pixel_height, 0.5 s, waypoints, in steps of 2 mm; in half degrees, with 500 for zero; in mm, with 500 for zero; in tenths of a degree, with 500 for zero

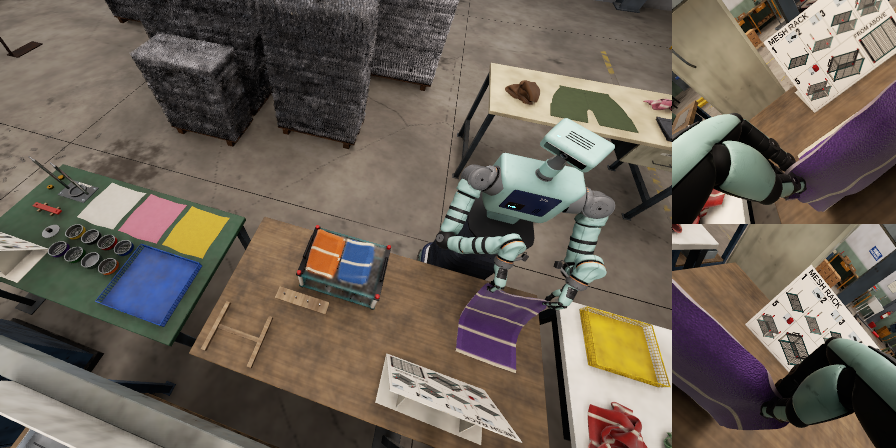R 657 1058 370, -1 100 -3, -30 -3 -95, 0, tips 14 31 106, 16 43 106, 3 41 105. L 856 1057 307, -21 98 5, 30 2 95, 0, tips 13 -32 105, 18 -44 106, 2 -39 105. Base. Camera 2125, 2 85 53, 100 -2 0

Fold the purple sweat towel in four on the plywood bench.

R487280520514500496500t501525489i500484493m501493497 L540295521514500496501t502477490i497517492m502507496
